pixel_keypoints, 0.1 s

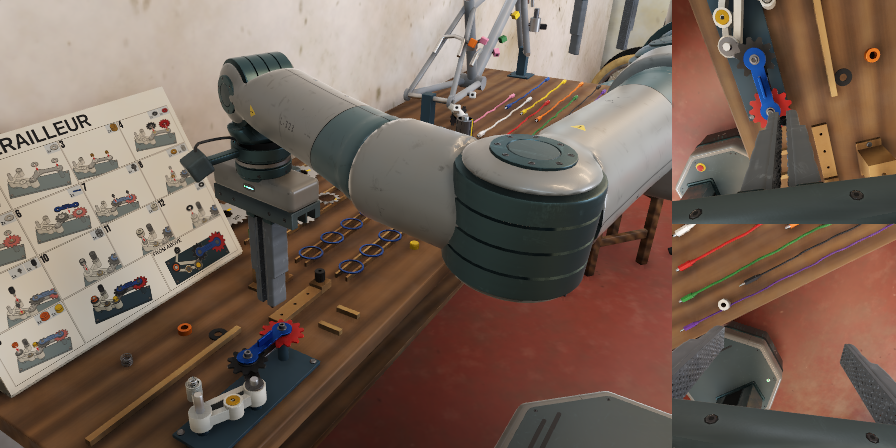R 606 -410 1466, 0 89 46, 93 -17 33, 128. L -81 85 796, 0 88 47, -76 -30 58, 7. Base. Camera 1323, 0 -89 -46

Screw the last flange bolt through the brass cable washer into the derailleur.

R770154500734238500784231500 L408506425407640421424643438 B500500500
